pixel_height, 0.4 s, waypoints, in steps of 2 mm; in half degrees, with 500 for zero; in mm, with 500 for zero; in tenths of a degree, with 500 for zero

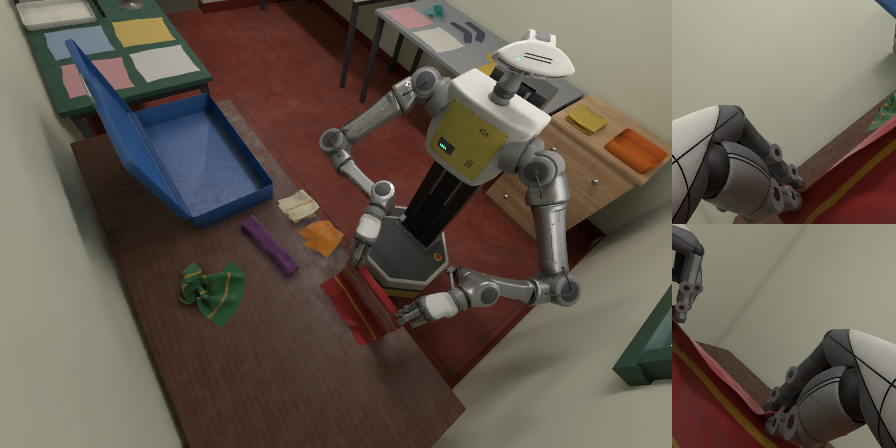R 184 835 395, -26 79 -56, -33 -62 -71, 0, tips 17 41 135, 27 55 136, 7 54 137, -11 47 61. L 304 834 229, -58 79 -22, 73 62 28, 0, tips 17 -43 135, 27 -54 136, 6 -52 136, -11 -46 60. Base. Camera 1776, 12 84 53, 99 -14 0

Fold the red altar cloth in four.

R361261459500502500500t502517494i497490497m499492495r500499500 L404315459500500500500t502485495i497508497m500507497r500501500
